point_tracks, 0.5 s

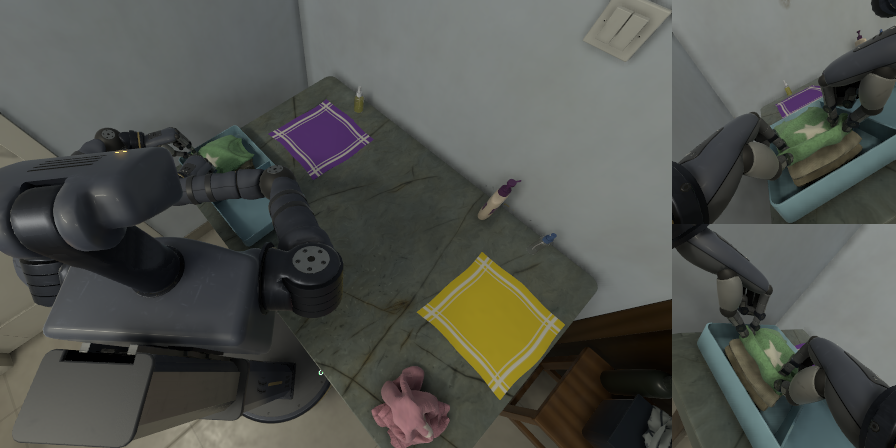R -415 -163 980, 15 9 98, 27 -96 5, 0, tips 16 39 124, 16 55 127, 7 45 63, -11 43 56, -22 42 51. L -485 -234 1015, 51 37 78, -73 66 17, 0, tips 16 -42 123, 16 -57 127, 6 -45 62, -10 -43 56, -22 -42 51. Base. Camera 876, -2 -44 -90
0: (183.7, 162.1, 0.862)
1: (206.5, 175.8, 0.979)
2: (208.3, 169.9, 0.980)
3: (0.016, 0.039, 0.124)
4: (0.016, 0.055, 0.127)
5: (0.007, 0.045, 0.063)
6: (-0.011, 0.043, 0.056)
7: (-0.022, 0.042, 0.051)
10: (156.5, 132.2, 0.922)
11: (189.2, 155.7, 1.017)
12: (193.0, 151.6, 1.014)
13: (0.016, -0.042, 0.123)
14: (0.016, -0.057, 0.127)
15: (0.006, -0.045, 0.062)
16: (-0.010, -0.043, 0.056)
17: (-0.022, -0.042, 0.051)
base: (0.000, 0.000, 0.000)

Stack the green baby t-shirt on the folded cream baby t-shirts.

0: (184.7, 159.9, 0.859)
1: (206.1, 175.3, 0.976)
2: (208.2, 169.1, 0.978)
3: (0.015, 0.027, 0.124)
4: (0.015, 0.066, 0.126)
5: (0.006, 0.045, 0.071)
6: (-0.010, 0.040, 0.064)
7: (-0.021, 0.040, 0.058)
10: (157.2, 130.3, 0.920)
11: (188.7, 155.2, 1.015)
12: (192.9, 151.1, 1.012)
13: (0.015, -0.028, 0.124)
14: (0.015, -0.066, 0.126)
15: (0.006, -0.042, 0.071)
16: (-0.010, -0.041, 0.062)
17: (-0.021, -0.040, 0.058)
